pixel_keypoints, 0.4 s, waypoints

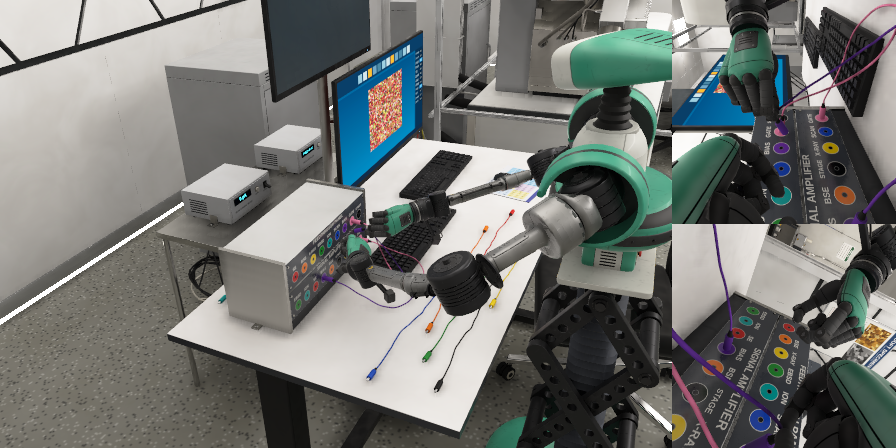R 84 14 1777, -90 8 44, -38 39 -84, 0, tips 17 40 106, 19 54 108, 7 45 65, -10 43 58, -21 41 53. L 19 99 1661, -56 25 79, -49 67 -56, 9, tips 18 -30 107, 18 -64 108, 6 -43 74, -10 -40 66, -22 -39 59. Base. Camera 1031, -6 -88 -48

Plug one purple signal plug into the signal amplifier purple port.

R568499503528502499527506499t500503498i500497498m500500500r500500500l500500500 L533540500503562499510547501t500500500i500500500m500500500r500500499l501500500 B500500500
